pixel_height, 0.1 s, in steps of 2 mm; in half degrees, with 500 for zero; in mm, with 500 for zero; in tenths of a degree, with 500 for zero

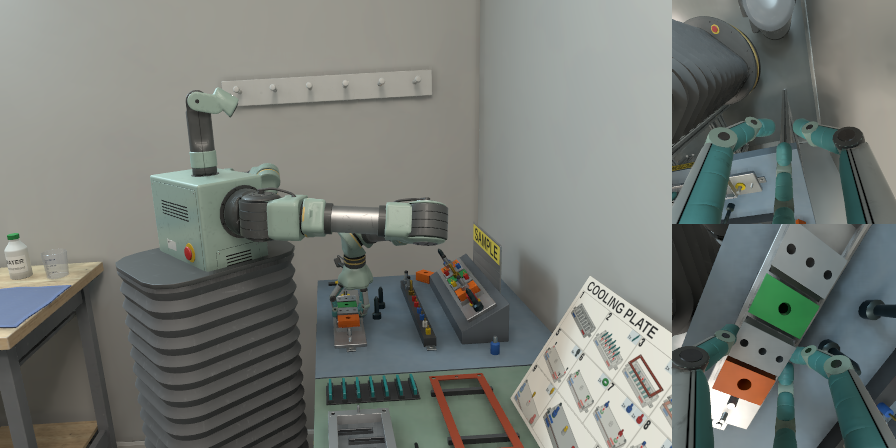R 25 611 1405, 0 98 19, 100 0 2, 42, tips 0 -61 150, 10 9 147, -10 9 147. L -241 518 1771, 0 100 0, -31 0 95, 23, tips 0 20 147, 17 -10 147, -17 -10 146. Base. Camera 1502, -1 25 97, 100 6 0

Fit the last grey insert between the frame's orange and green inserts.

R356311443500500500485t500512501i497492497m502494498 L273245492500500500501t500500499i501500501m499499501 B500500500
